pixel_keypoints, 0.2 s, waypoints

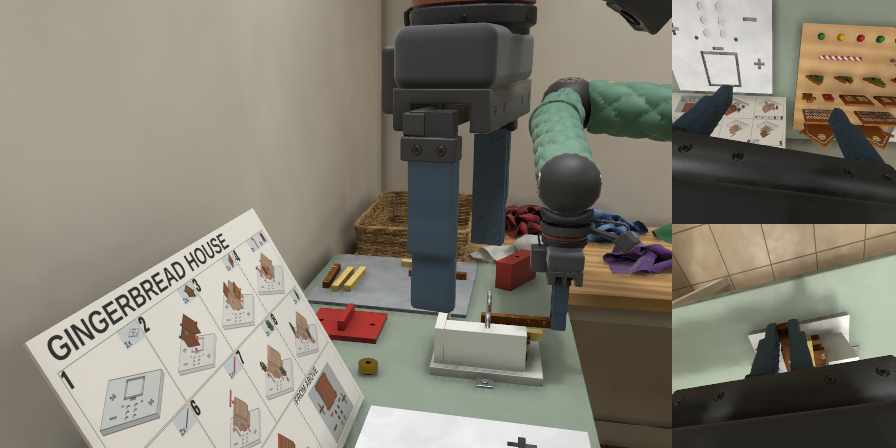R 336 144 945, 2 97 25, -25 25 -94, 12. L 73 15 355, 2 97 25, -43 24 -87, 110. Base. Camera 453, -2 -97 -25

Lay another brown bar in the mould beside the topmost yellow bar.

R724528500718636497719648502 L634210500 B500500500
